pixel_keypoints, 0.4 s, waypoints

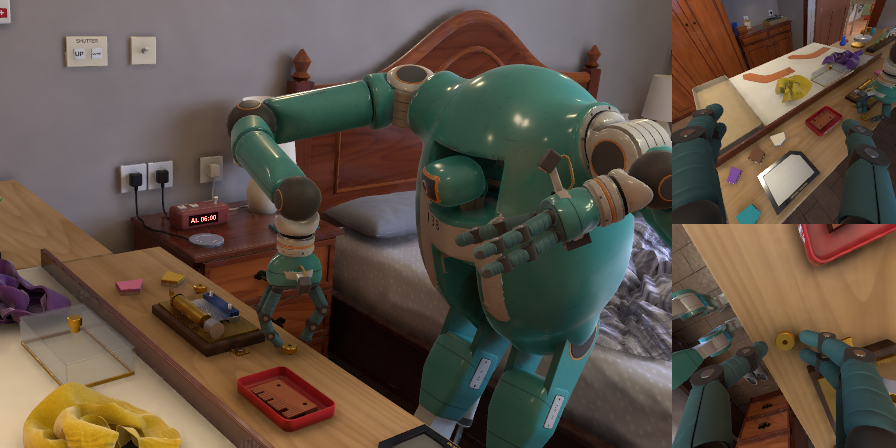R -74 183 1345, -6 95 30, -95 4 -31, 34, tips 0 -27 145, 12 25 147, -12 25 147. L 173 30 990, -93 36 3, -2 -15 99, 126, tips 0 75 145, 12 -74 147, -12 -74 147. Base. Camera 630, 7 -95 -31

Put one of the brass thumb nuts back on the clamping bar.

R457579505468676504440680505t500500500i500500500m500500500 L732483498630519499652552499 B500500500
